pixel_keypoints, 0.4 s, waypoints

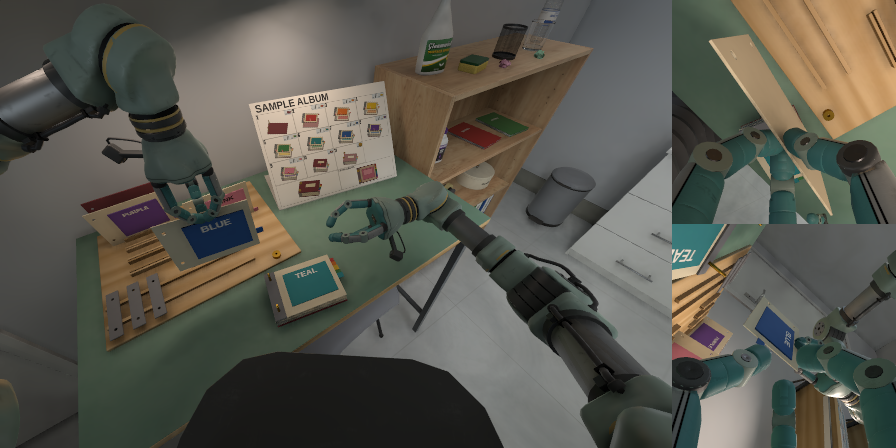R 0 16 550, -93 28 -24, 6 -54 -84, 22, tips 0 -19 147, 16 9 147, -16 9 147. L -234 -18 464, 0 72 70, -46 -62 63, 0, tips 0 8 147, 6 -5 146, -6 -5 146. Base. Camera 559, 0 -69 -73

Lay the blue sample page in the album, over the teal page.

R548485498496515494499500492t500500500i500500500m500500500 L416404582432494539436505518t500483490i482512486m518512486 B500500500
